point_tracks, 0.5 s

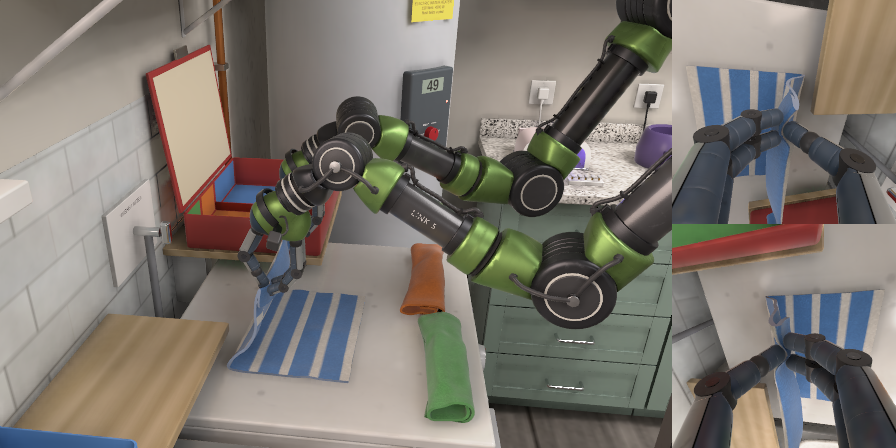R -79 10 1092, -21 88 43, 97 25 -3, 0, tips 0 -7 143, 12 8 145, -12 8 145. L -105 90 917, -21 87 44, -97 -25 3, 0, tips 0 8 142, 12 -9 145, -12 -9 145. Base. Camera 628, 1 -91 -42
0: (304.9, 168.9, 1.040)
1: (287.5, 226.8, 1.092)
2: (297.9, 229.4, 1.091)
3: (0.000, -0.007, 0.143)
4: (0.012, 0.008, 0.145)
5: (-0.012, 0.008, 0.145)
10: (280.7, 213.0, 0.864)
11: (261.4, 279.0, 0.917)
12: (273.8, 282.3, 0.917)
13: (0.000, 0.008, 0.142)
14: (0.012, -0.009, 0.145)
15: (-0.012, -0.009, 0.145)
base: (0.000, 0.000, 0.000)

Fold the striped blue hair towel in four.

0: (311.0, 187.8, 1.052)
1: (301.9, 246.4, 1.104)
2: (312.4, 247.7, 1.103)
3: (0.000, 0.003, 0.138)
4: (0.012, -0.001, 0.141)
5: (-0.012, -0.001, 0.141)
10: (288.5, 234.7, 0.878)
11: (279.0, 301.2, 0.931)
12: (291.4, 303.0, 0.929)
13: (0.000, -0.001, 0.138)
14: (0.012, -0.002, 0.142)
15: (-0.012, -0.002, 0.142)
